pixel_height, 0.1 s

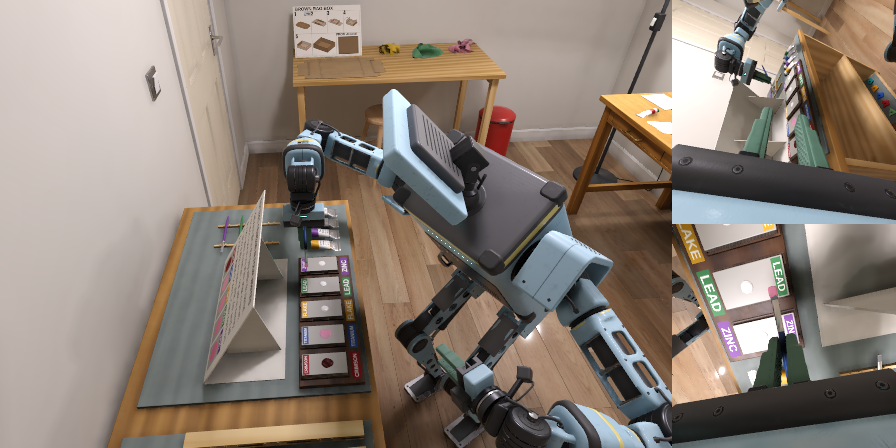R -97 843 959, 0 99 -10, -100 -1 -7, 8. L 209 780 538, -42 21 88, 22 97 -12, 28. Base. Camera 972, -1 63 78, 100 1 0

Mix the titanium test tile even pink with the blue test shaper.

R303229129490500500497 L443356192500500500500 B500500500
